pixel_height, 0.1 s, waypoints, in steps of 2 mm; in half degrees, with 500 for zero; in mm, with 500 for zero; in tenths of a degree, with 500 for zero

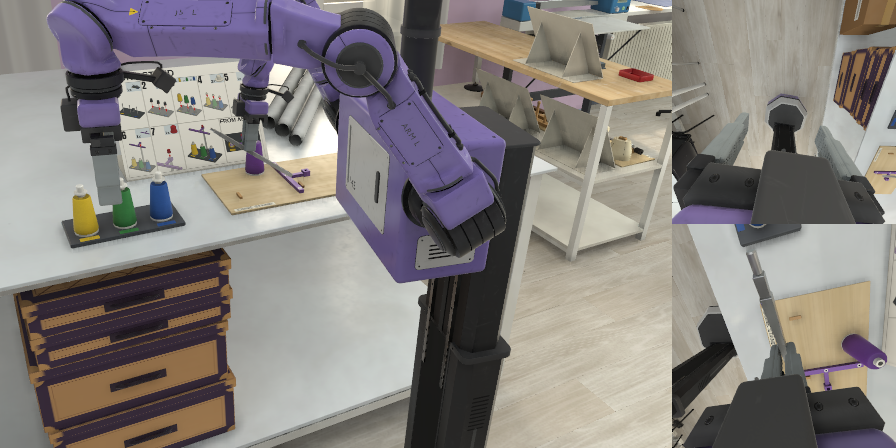R -195 646 1596, -10 99 -6, -44 1 90, 9. L -298 402 848, 0 100 0, -31 0 95, 94. Base. Camera 1689, 2 48 88, 100 -4 0

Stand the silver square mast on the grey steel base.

R221135537490499520491 L108178644
